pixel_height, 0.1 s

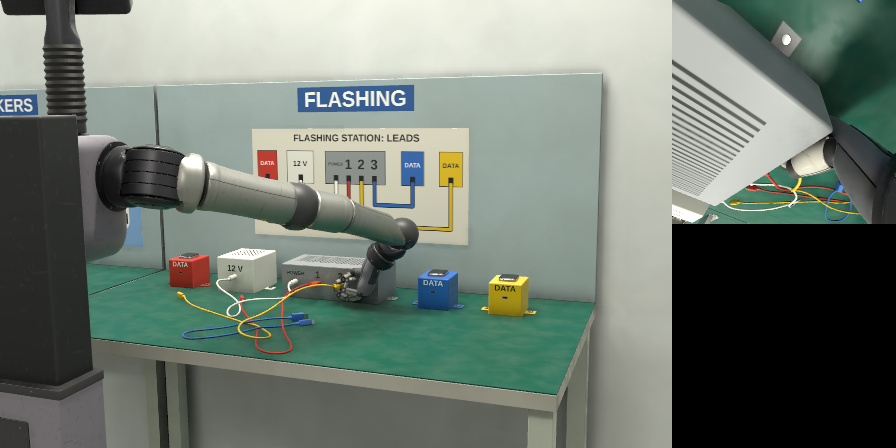R 2 409 1770, -83 17 53, 5 97 -23, 1, tips 7 36 102, 20 48 106, 6 51 106, -8 32 49. Base. Camera 452, 0 15 99, 100 2 0

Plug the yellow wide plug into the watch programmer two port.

R339281048502501500499t512536475i495477489m498477486r500500500 B500500500
